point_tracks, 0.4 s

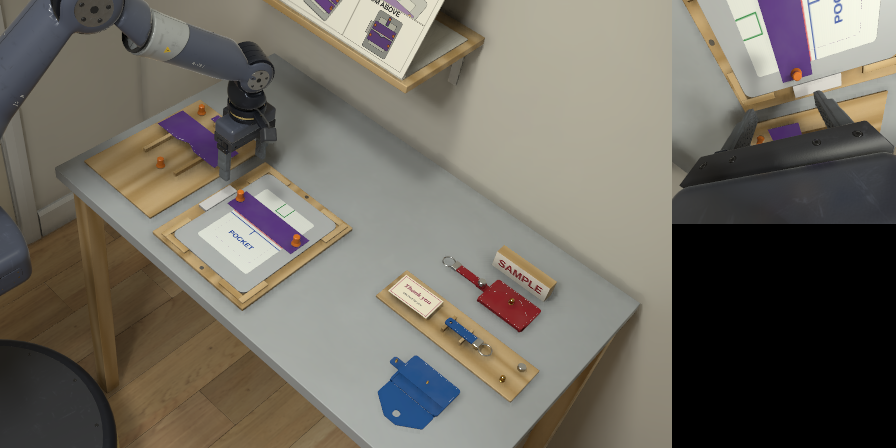R -177 -117 1655, -13 68 72, -67 48 -57, 83. Base. Camera 1212, 13 -68 -73
0: (245.3, 112.8, 1.568)
1: (261.3, 149.7, 1.684)
2: (221.9, 173.6, 1.626)
base: (0.000, 0.000, 0.000)

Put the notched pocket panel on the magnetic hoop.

0: (216.9, 85.9, 1.616)
1: (234.2, 123.3, 1.732)
2: (195.0, 145.7, 1.674)
